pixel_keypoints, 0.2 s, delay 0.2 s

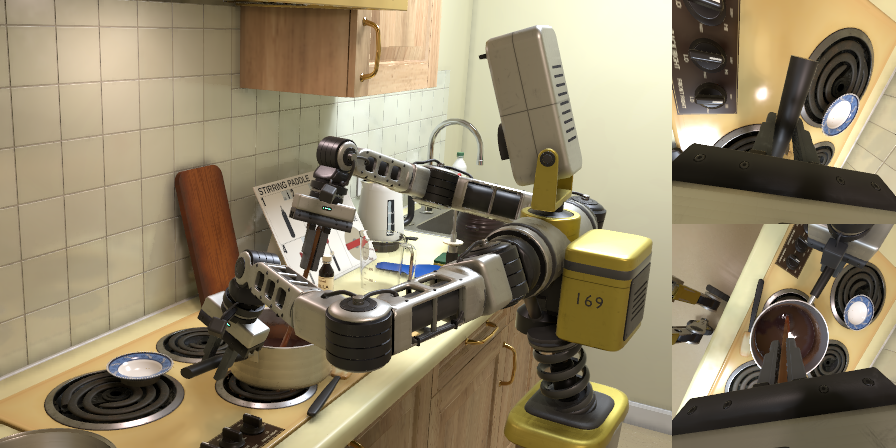R -49 73 1460, -25 97 2, -94 -23 -26, 9. L -209 244 1350, -40 82 41, -75 -55 36, 23. Base. Camera 673, 4 -97 -25

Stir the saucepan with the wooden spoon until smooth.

R478460519464552523455548525 L402630500370701499386720501 B500500500
